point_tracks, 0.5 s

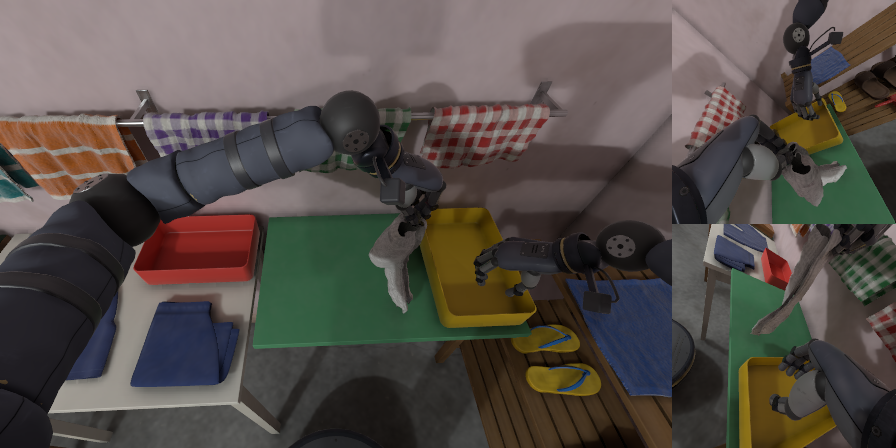R 323 123 614, 0 64 77, -85 -41 35, 37, tips 15 21 124, 21 74 125, 4 73 125, -13 74 122, -28 76 109. L 131 -11 524, 5 63 78, -97 23 -12, 0, tips 19 -48 122, 18 -61 127, 4 -50 124, -13 -48 121, -27 -50 109. Base. Head 0 50. Camera 1533, 0 -64 -77
0: (524.1, 250.0, 0.522)
1: (511.0, 291.3, 0.604)
2: (481.5, 277.6, 0.624)
3: (0.015, 0.021, 0.124)
4: (0.021, 0.074, 0.125)
5: (0.004, 0.073, 0.125)
6: (-0.013, 0.074, 0.122)
7: (-0.028, 0.076, 0.109)
10: (423.8, 161.5, 0.431)
11: (406.0, 217.9, 0.522)
12: (417.0, 215.3, 0.525)
13: (0.019, -0.048, 0.122)
14: (0.018, -0.061, 0.127)
15: (0.004, -0.050, 0.124)
16: (-0.013, -0.048, 0.121)
17: (-0.027, -0.050, 0.109)
base: (0.000, 0.000, 0.000)
head: (0.000, 0.874)

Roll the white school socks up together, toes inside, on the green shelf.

13: (0.020, -0.074, 0.106)
14: (0.020, -0.035, 0.116)
15: (0.005, -0.045, 0.121)
16: (-0.013, -0.049, 0.121)
head: (0.002, 0.874)
